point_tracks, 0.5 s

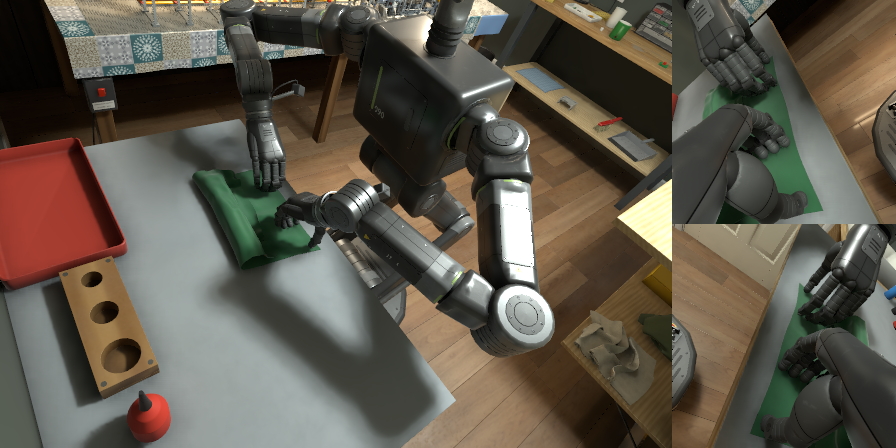R -159 -113 945, -24 64 73, 46 73 -50, 52, tips 15 13 124, 21 80 125, 4 80 125, -13 81 121, -28 83 109. L -71 16 862, -24 64 73, 60 69 -40, 52, tips 15 -13 124, 21 -79 125, 4 -80 125, -12 -81 122, -27 -83 109. Base. Camera 672, 24 -64 -73
0: (274.2, 134.4, 0.858)
1: (261.9, 165.2, 0.963)
2: (273.4, 185.7, 0.927)
3: (0.015, 0.013, 0.124)
4: (0.021, 0.080, 0.125)
5: (0.004, 0.080, 0.125)
6: (-0.013, 0.081, 0.121)
7: (-0.028, 0.083, 0.109)
10: (313.3, 191.8, 0.774)
11: (311.8, 242.4, 0.847)
12: (292.7, 219.1, 0.876)
13: (0.015, -0.013, 0.124)
14: (0.021, -0.079, 0.125)
15: (0.004, -0.080, 0.125)
16: (-0.012, -0.081, 0.122)
17: (-0.027, -0.083, 0.109)
base: (0.000, 0.000, 0.000)

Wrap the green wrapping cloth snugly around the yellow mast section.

0: (274.5, 136.2, 0.858)
1: (262.9, 167.5, 0.962)
2: (272.8, 185.5, 0.931)
3: (0.015, 0.017, 0.125)
4: (0.021, 0.075, 0.125)
5: (0.004, 0.074, 0.125)
6: (-0.013, 0.074, 0.121)
7: (-0.028, 0.077, 0.109)
10: (313.4, 192.5, 0.776)
11: (308.8, 239.5, 0.854)
12: (294.7, 221.9, 0.875)
13: (0.015, -0.016, 0.124)
14: (0.021, -0.074, 0.126)
15: (0.004, -0.075, 0.125)
16: (-0.012, -0.074, 0.122)
17: (-0.027, -0.078, 0.109)
